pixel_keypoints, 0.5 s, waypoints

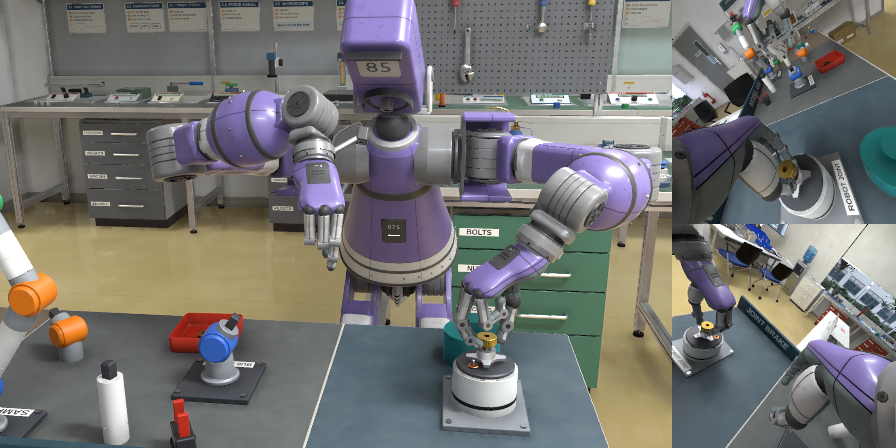R -10 46 1068, 1 96 28, 12 28 -95, 22, tips 15 21 124, 15 72 126, 6 43 74, -10 40 66. L 213 157 1021, 1 96 29, 98 -7 19, 22, tips 15 -28 124, 24 -66 125, 6 -65 125, -10 -43 56. Base. Camera 558, -1 -96 -29

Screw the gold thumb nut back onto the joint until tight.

R491426500491539498494551502t500500500i500500500m499501500r500500500 L653545500664659507634671493t500508500i500493500m500492500r500501504 B500500500
